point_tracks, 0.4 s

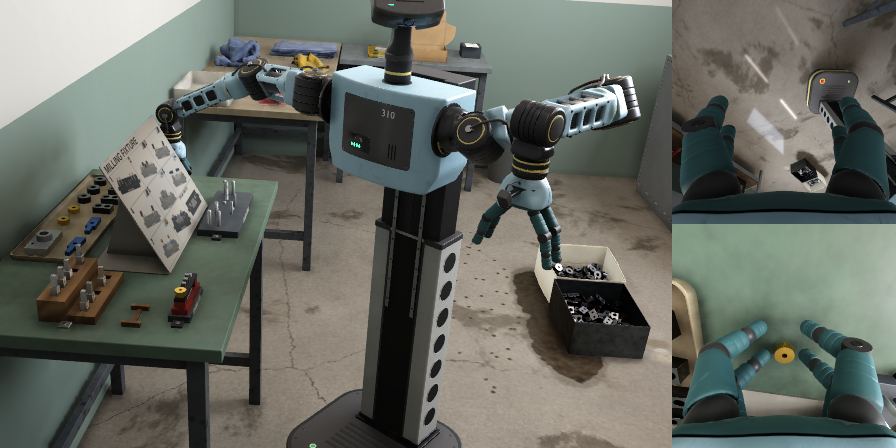R -496 -127 2254, -5 91 42, 98 -4 19, 34, tips 19 -25 131, 19 25 131, -19 25 131, -19 -24 131. L 313 38 1280, -5 91 42, -76 -30 57, 112, tips 19 66 131, 19 -66 131, -19 -66 131, -19 66 131. Base. Camera 867, 5 -91 -41
0: (170.5, 143.7, 2.204)
1: (163.2, 181.5, 2.248)
2: (181.2, 181.0, 2.259)
3: (0.019, -0.025, 0.131)
4: (0.019, 0.025, 0.131)
5: (-0.019, 0.025, 0.131)
6: (-0.019, -0.024, 0.131)
10: (526.6, 180.6, 1.230)
11: (482.2, 233.3, 1.317)
12: (550.9, 257.8, 1.242)
13: (0.019, 0.066, 0.131)
14: (0.019, -0.066, 0.131)
15: (-0.019, -0.066, 0.131)
16: (-0.019, 0.066, 0.131)
base: (0.000, 0.000, 0.000)

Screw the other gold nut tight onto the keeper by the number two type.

0: (170.7, 145.2, 2.205)
1: (163.3, 182.9, 2.250)
2: (181.4, 182.4, 2.260)
6: (-0.019, -0.025, 0.131)
10: (526.8, 180.6, 1.230)
11: (482.3, 233.3, 1.318)
12: (551.0, 257.8, 1.243)
